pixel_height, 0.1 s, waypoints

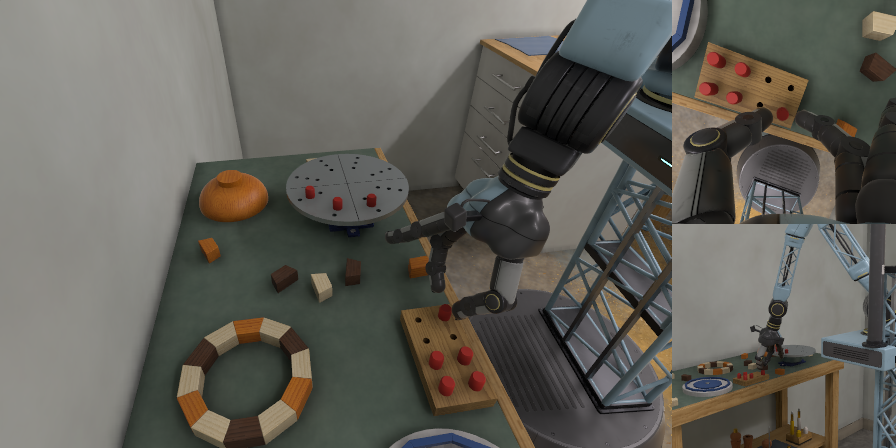R 159 413 355, -31 95 -10, -43 -5 90, 26, tips 0 -26 175, 30 119 162, 0 24 178, -30 125 157. Base. Camera 490, -1 63 78, 100 1 0

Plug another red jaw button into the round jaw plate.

R449303051500500500500t500500500i500506494m500499500r500500500
